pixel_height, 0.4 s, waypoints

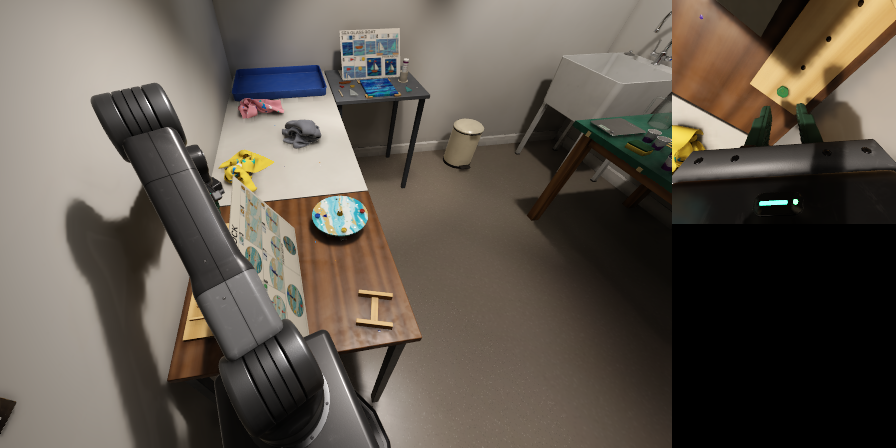R -420 686 688, -6 100 4, -59 0 -81, 31. Base. Camera 775, 0 73 68, 100 0 0

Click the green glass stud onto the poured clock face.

R216223042500500500500 B500500500
